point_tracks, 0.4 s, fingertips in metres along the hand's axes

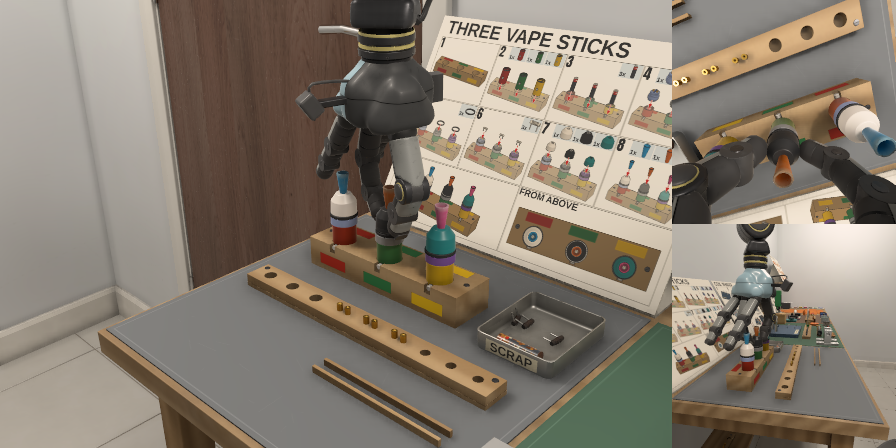R 60 -17 867, 4 91 42, -37 -38 85, 29, tips 0 -28 176, 30 124 157, 0 24 178, -30 124 157. Camera 448, -3 -91 -42
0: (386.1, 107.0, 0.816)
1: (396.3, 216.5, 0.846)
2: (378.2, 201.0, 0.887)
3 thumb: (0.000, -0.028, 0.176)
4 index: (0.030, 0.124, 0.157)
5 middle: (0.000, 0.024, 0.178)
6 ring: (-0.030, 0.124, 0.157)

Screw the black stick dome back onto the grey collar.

0: (386.8, 107.0, 0.817)
1: (384.1, 214.1, 0.854)
2: (390.6, 203.2, 0.881)
3 thumb: (0.000, -0.020, 0.173)
4 index: (0.030, 0.111, 0.168)
5 middle: (0.000, 0.011, 0.173)
6 ring: (-0.030, 0.113, 0.166)
